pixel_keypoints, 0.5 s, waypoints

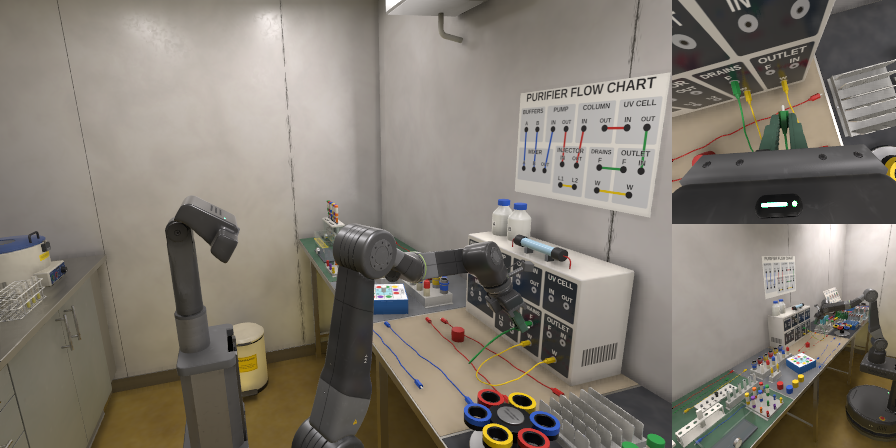R 489 268 1050, 53 82 23, 8 22 -97, 13. Base. Camera 683, -4 -97 -23

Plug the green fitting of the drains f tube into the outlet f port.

R679614511693661514697666527 B500500500
